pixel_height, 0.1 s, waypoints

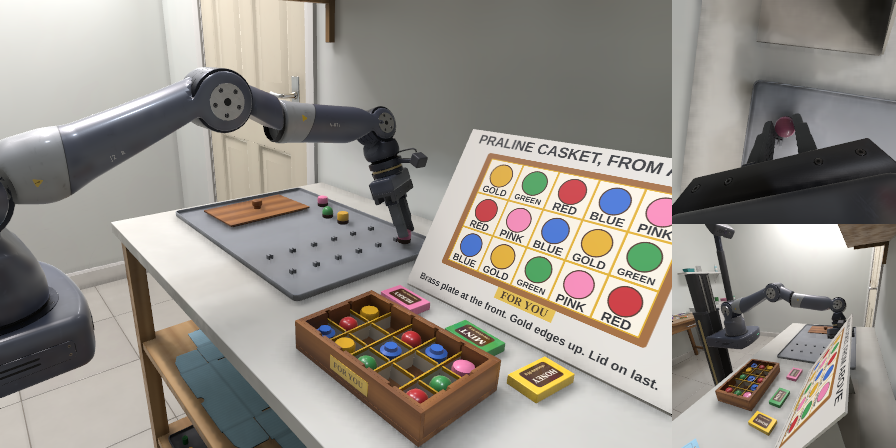R 149 349 937, 31 94 -15, -45 0 -89, 28. Base. Camera 393, 0 34 94, 100 -1 0

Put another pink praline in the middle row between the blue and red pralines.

R404219072500500500497 B500500500
